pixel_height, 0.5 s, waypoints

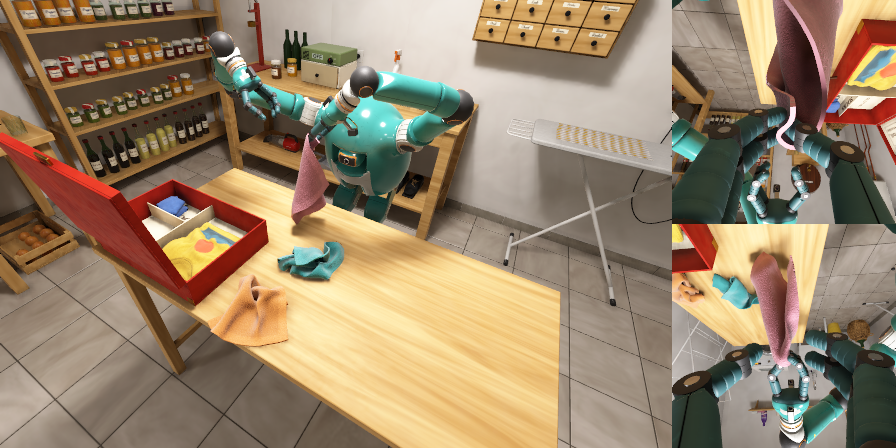R -193 365 982, 59 72 -36, 52 0 85, 41, tips 0 -30 145, 12 28 147, -12 28 146. L -48 395 899, -55 77 33, -50 1 -87, 0, tips 0 8 146, 12 -5 147, -12 -6 148. Base. Camera 714, 3 63 78, 100 -5 0

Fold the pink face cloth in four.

R264117335492498484501t500500500i500500500m500500500 L314130337489501483500t500471482i500522488m500524487 B501500500
